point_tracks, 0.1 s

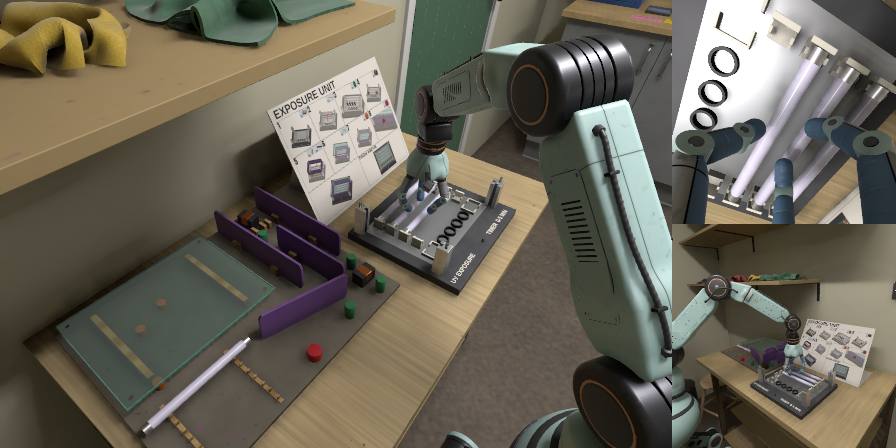R 198 -48 995, -1 75 67, -78 -42 47, 40, tips 0 -27 147, 25 15 147, -24 14 146. Base. Camera 690, 2 -75 -66
0: (427.3, 159.0, 0.915)
1: (430.8, 207.7, 0.981)
2: (408.5, 197.4, 1.009)
3: (0.000, -0.027, 0.147)
4: (0.025, 0.015, 0.147)
5: (-0.024, 0.014, 0.146)
base: (0.000, 0.000, 0.000)

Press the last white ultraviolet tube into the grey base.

0: (416.1, 163.2, 0.884)
1: (420.2, 213.0, 0.950)
2: (398.2, 202.6, 0.978)
4: (0.024, 0.014, 0.147)
5: (-0.023, 0.014, 0.146)
